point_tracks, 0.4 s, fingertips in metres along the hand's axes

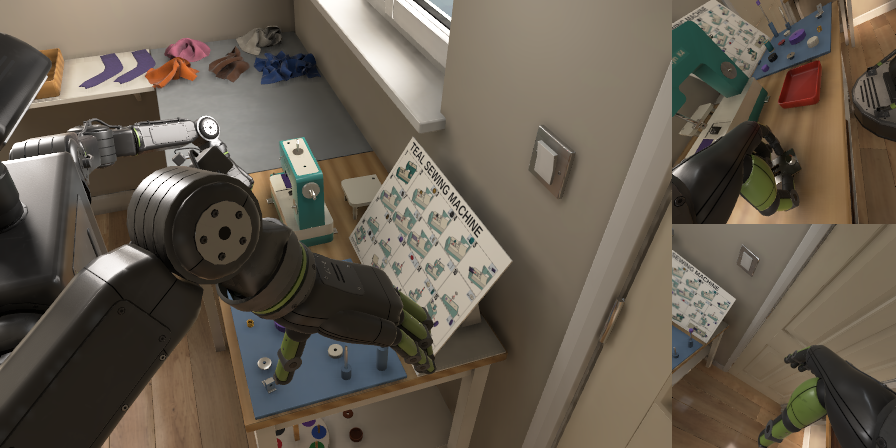R 11 118 509, 1 77 64, 96 -20 22, 96, tips 15 -12 123, 21 106 124, 4 106 125, -13 107 122, -28 104 102. L -265 -31 1485, -4 78 62, -80 -40 45, 18, tips 17 -23 107, 17 -68 108, 7 -45 62, -10 -43 56, -22 -41 51. Base. Camera 930, -1 -77 -64
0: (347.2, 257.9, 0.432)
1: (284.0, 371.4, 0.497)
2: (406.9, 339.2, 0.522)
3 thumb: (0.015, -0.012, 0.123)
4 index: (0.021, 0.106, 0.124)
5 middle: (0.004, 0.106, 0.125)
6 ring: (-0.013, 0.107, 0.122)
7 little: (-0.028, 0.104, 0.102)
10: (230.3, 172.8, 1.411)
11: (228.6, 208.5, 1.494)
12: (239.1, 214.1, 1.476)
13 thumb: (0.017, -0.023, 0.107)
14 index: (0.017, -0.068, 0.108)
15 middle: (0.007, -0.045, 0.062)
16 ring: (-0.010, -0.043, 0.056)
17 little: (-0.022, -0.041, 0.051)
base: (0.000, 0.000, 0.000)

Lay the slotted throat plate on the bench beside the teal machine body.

0: (347.3, 258.1, 0.432)
1: (284.0, 371.4, 0.497)
2: (406.9, 339.3, 0.522)
10: (230.6, 174.1, 1.414)
11: (231.0, 210.8, 1.493)
12: (237.4, 214.2, 1.483)
13 thumb: (0.018, -0.034, 0.103)
14 index: (0.019, -0.056, 0.103)
15 middle: (0.007, -0.044, 0.063)
17 little: (-0.021, -0.040, 0.052)
